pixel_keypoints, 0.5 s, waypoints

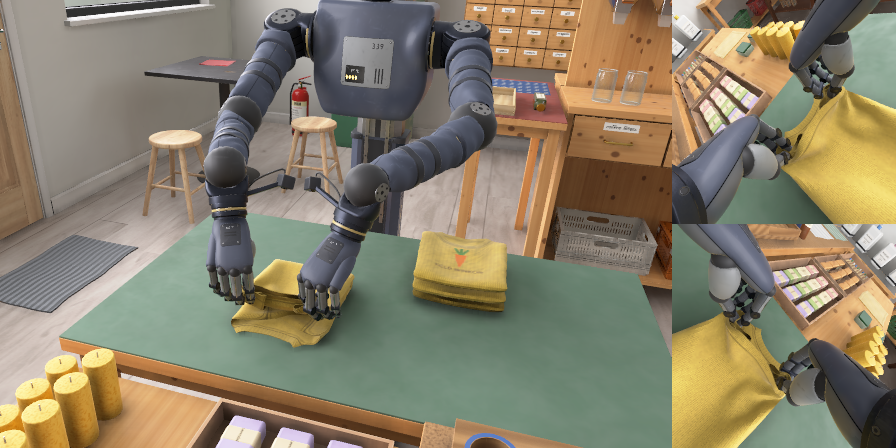R -156 121 973, 4 81 59, 10 58 -81, 0, tips 16 48 121, 20 59 126, 4 55 124, -13 51 122, -28 53 109. L -28 139 943, 1 81 59, 64 -46 62, 0, tips 14 -51 120, 24 -57 126, 3 -57 126, -13 -49 122, -28 -51 110. Base. Camera 583, 3 -90 -43

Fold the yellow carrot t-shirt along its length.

R400540490409612494409624494t503525486i499477490m500490496r500499500l500499500 L475559490483633493475643493t505477487i495521491m501512494r500500500l500500500 B500500500
